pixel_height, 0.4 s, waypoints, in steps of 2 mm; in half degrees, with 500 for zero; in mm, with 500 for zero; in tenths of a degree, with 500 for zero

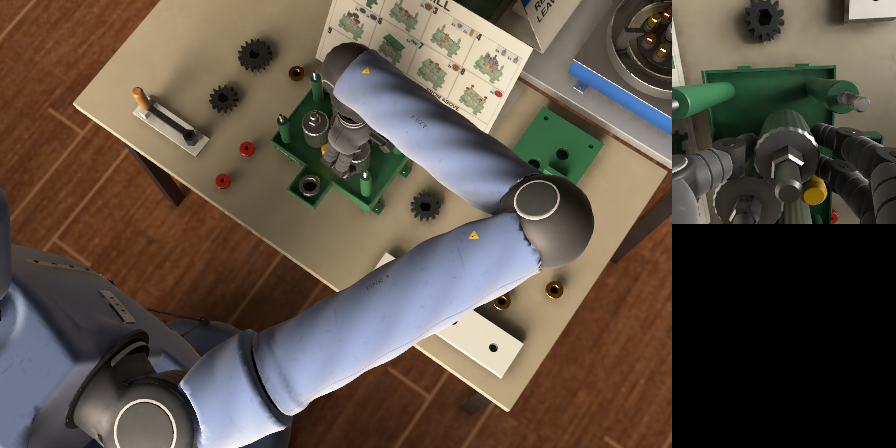R -38 1592 605, 0 100 0, -67 0 -74, 44, tips 0 -34 176, 15 33 178, -15 32 178. Base. Camera 2509, -5 96 28, 100 5 0

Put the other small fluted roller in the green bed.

R356151456500500500485t500523492i500481495m500482495 B500501500
